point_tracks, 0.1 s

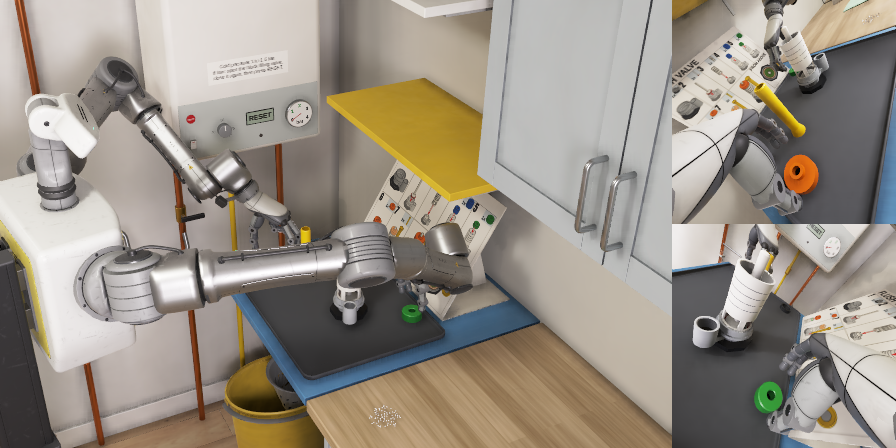R 175 166 1992, 0 86 51, -34 -48 81, 65, tips 12 10 134, 25 91 136, 7 92 135, -11 44 71. L -155 60 2166, 0 86 51, -99 -8 14, 77, tips 11 -4 134, 26 -97 136, 7 -98 136, -11 -43 71. Base. Camera 1224, 0 -86 -51
0: (414.3, 251.7, 1.930)
1: (419.5, 306.4, 1.958)
2: (404.2, 285.8, 2.026)
3: (0.012, 0.010, 0.134)
4: (0.025, 0.091, 0.136)
5: (0.007, 0.092, 0.135)
6: (-0.011, 0.044, 0.071)
10: (270.6, 205.1, 2.104)
11: (253.5, 245.4, 2.173)
12: (291.7, 248.9, 2.159)
13: (0.011, -0.004, 0.134)
14: (0.026, -0.097, 0.136)
15: (0.007, -0.098, 0.136)
16: (-0.011, -0.043, 0.071)
base: (0.000, 0.000, 0.000)

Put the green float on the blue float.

0: (414.0, 257.2, 1.938)
1: (419.1, 311.7, 1.965)
2: (403.9, 290.9, 2.034)
3: (0.011, 0.010, 0.134)
10: (270.6, 205.1, 2.105)
11: (253.4, 245.4, 2.173)
12: (291.7, 248.9, 2.159)
